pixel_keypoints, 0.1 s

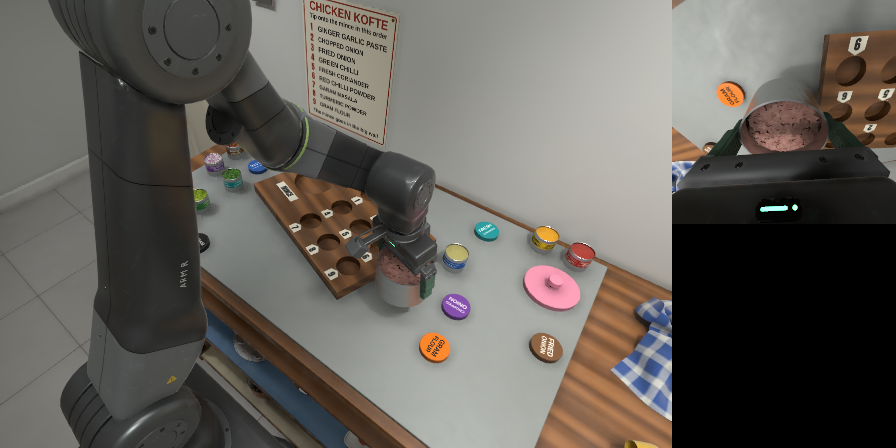R 126 85 721, 14 62 77, -56 -59 58, 103. Base. Camera 701, 0 -70 -71

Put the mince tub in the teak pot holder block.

R549476552571563557532511538 B500500500
